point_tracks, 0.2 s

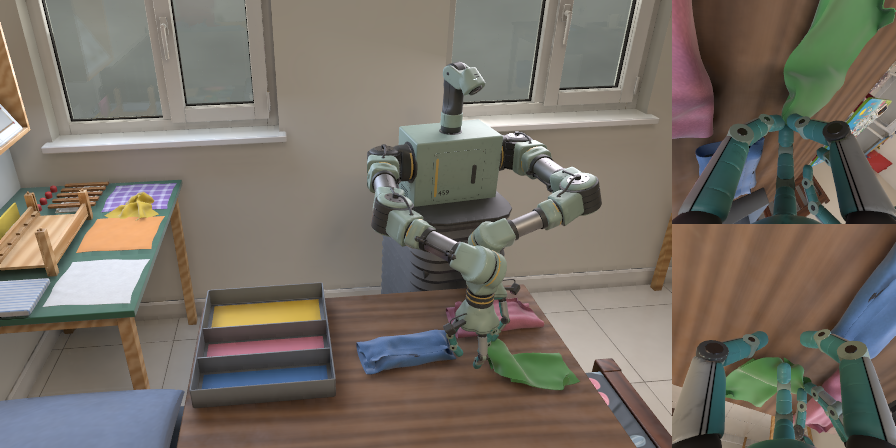R 316 300 1311, 2 88 47, -11 -46 88, 42, tips 0 -29 147, 25 15 147, -25 15 147. L 378 277 1416, -2 100 -7, 81 -3 -58, 3, tips 0 13 147, 7 -4 147, -8 -1 147. Base. Camera 973, -2 -88 -47
0: (477.1, 311.0, 1.254)
1: (476.3, 362.3, 1.283)
2: (467.6, 344.3, 1.338)
3: (0.000, -0.029, 0.147)
4: (0.025, 0.015, 0.147)
5: (-0.025, 0.015, 0.147)
10: (486.4, 285.6, 1.425)
11: (490.9, 334.4, 1.409)
12: (482.0, 333.6, 1.423)
13: (0.000, 0.013, 0.147)
14: (0.007, -0.004, 0.147)
15: (-0.008, -0.001, 0.147)
base: (0.000, 0.000, 0.000)

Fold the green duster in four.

0: (477.0, 311.0, 1.254)
1: (476.2, 362.3, 1.283)
2: (467.6, 344.4, 1.338)
5: (-0.025, 0.014, 0.147)
10: (486.4, 285.9, 1.426)
11: (490.3, 334.6, 1.411)
12: (482.5, 333.9, 1.423)
13: (0.000, 0.001, 0.141)
14: (-0.009, 0.006, 0.137)
15: (0.009, 0.006, 0.136)
